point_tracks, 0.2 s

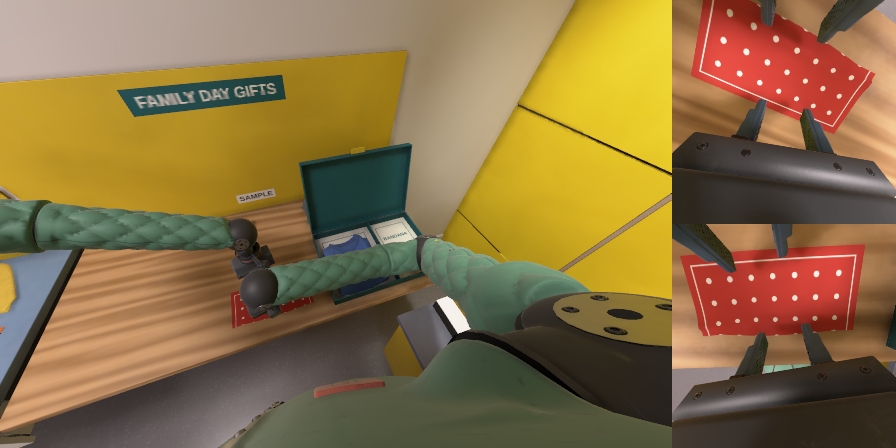R -184 248 681, -7 49 87, 88 -38 29, 48. L -241 185 735, 7 75 65, -86 38 -34, 49. Base. Head -18 48. Camera 725, 0 -66 -75
0: (267.2, 296.3, 0.577)
1: (263.7, 310.2, 0.671)
2: (285.2, 299.2, 0.691)
10: (249.8, 255.3, 0.657)
11: (251.1, 284.3, 0.724)
12: (271.5, 274.7, 0.747)
base: (0.000, 0.000, 0.000)
head: (-0.313, 0.836)

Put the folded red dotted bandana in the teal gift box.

0: (263.8, 297.1, 0.580)
1: (260.3, 310.0, 0.675)
2: (282.5, 301.4, 0.692)
10: (254.4, 253.4, 0.670)
11: (254.5, 282.4, 0.735)
12: (275.2, 274.9, 0.754)
